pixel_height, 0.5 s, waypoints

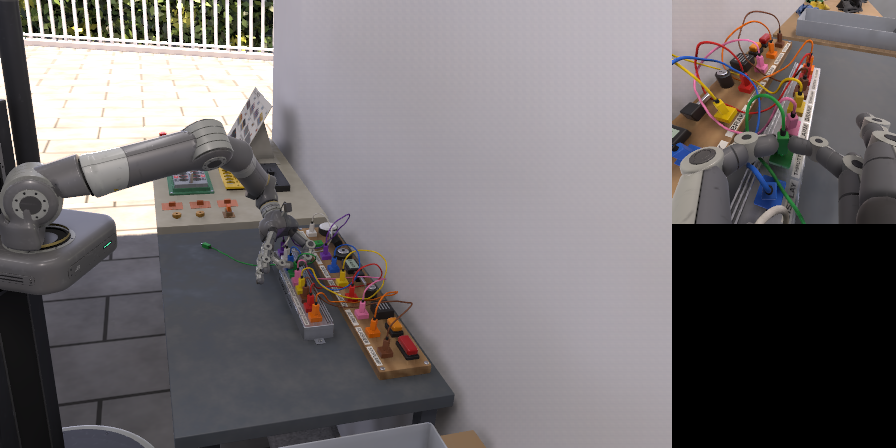R -68 787 1525, 43 56 -70, -85 0 -52, 10, tips 0 -19 157, 30 101 173, 0 14 160, -30 101 173. Base. Camera 863, 2 39 92, 100 -6 0

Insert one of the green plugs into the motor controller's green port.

R293265073500500500490t500504499i500503498m500495497r500503498 B500500500
